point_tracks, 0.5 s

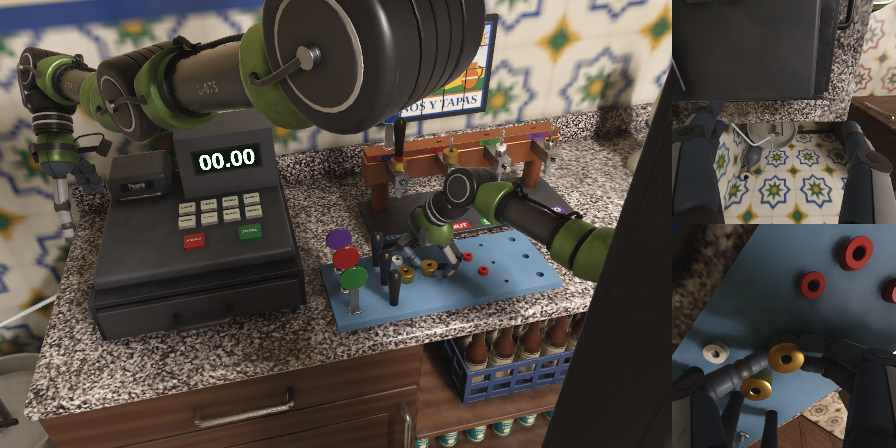R 192 97 1121, 6 80 59, 88 24 -41, 25, tips 0 -21 129, 12 22 130, -12 21 130. L -456 -28 962, 4 80 60, 9 60 -80, 126, tips 0 75 145, 12 -74 147, -12 -74 147. Base. Camera 1687, -4 -80 -60
0: (429.6, 223.4, 1.049)
1: (416.7, 266.5, 1.130)
2: (437.5, 272.5, 1.111)
3: (0.000, -0.021, 0.129)
4: (0.012, 0.022, 0.130)
5: (-0.012, 0.021, 0.130)
10: (57.2, 148.4, 0.890)
11: (68.3, 232.2, 0.903)
12: (91.7, 185.5, 1.020)
13: (0.000, 0.075, 0.145)
14: (0.012, -0.074, 0.147)
15: (-0.012, -0.074, 0.147)
base: (0.000, 0.000, 0.000)

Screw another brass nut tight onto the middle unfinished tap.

0: (445.1, 187.2, 1.045)
1: (435.3, 233.9, 1.123)
2: (450.0, 236.2, 1.113)
3: (0.000, -0.015, 0.126)
4: (0.012, 0.016, 0.128)
5: (-0.012, 0.015, 0.129)
10: (57.2, 148.4, 0.890)
11: (68.4, 232.2, 0.903)
12: (91.8, 185.5, 1.020)
